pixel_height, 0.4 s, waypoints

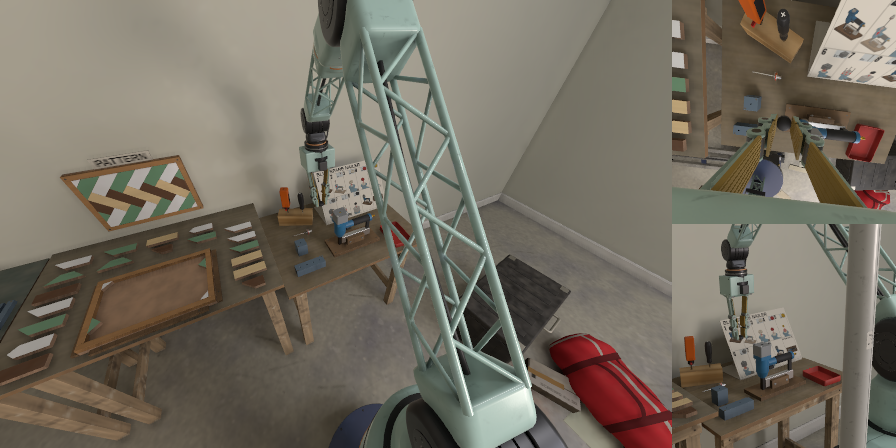R -70 587 837, 1 100 -1, 90 -1 44, 27. Base. Head -18 41. Camera 867, 0 66 75, 100 0 0

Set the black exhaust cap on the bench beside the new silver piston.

R303206227501500502492 B500500500 E500500
